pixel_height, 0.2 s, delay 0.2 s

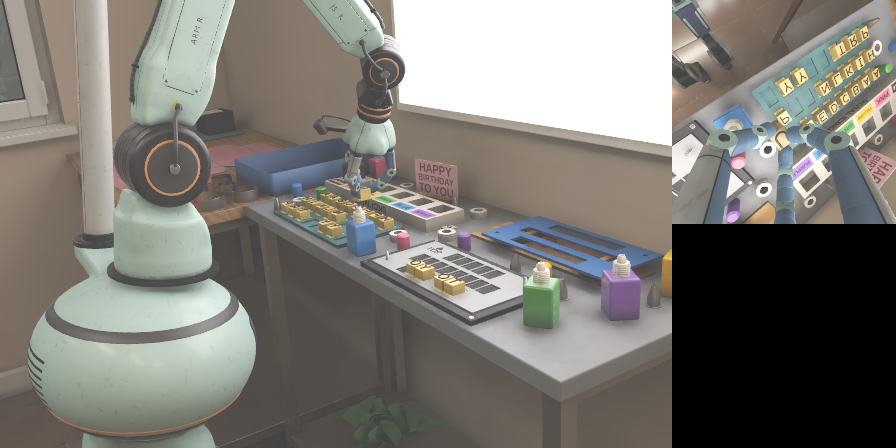R 16 356 1299, -20 92 33, 54 -17 82, 18, tips 0 -19 146, 10 5 143, -17 12 146. Base. Camera 471, -3 31 95, 100 9 0

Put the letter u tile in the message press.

R384202102496500500483t500507497i498499499m508491495
